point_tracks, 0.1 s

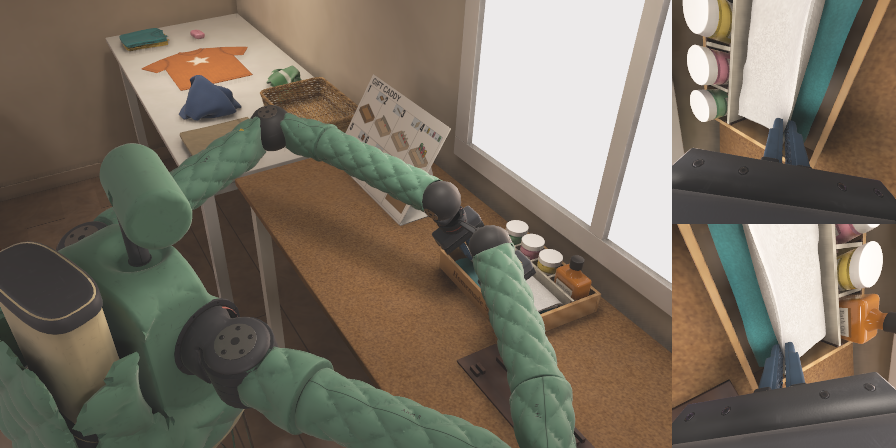R 407 169 1419, 46 59 67, 79 -61 0, 6. L 331 71 1560, 46 59 66, -79 61 0, 6. Base. Camera 1057, -4 -81 -59
0: (502.3, 269.6, 1.339)
1: (512.9, 302.2, 1.419)
2: (522.1, 295.2, 1.419)
10: (453.5, 223.0, 1.480)
11: (465.9, 255.0, 1.560)
12: (474.2, 248.6, 1.559)
base: (0.000, 0.000, 0.000)

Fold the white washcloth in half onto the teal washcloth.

0: (496.8, 274.4, 1.342)
1: (508.9, 306.2, 1.422)
2: (518.5, 298.5, 1.421)
10: (448.8, 227.0, 1.483)
11: (462.3, 258.4, 1.562)
12: (470.9, 251.4, 1.562)
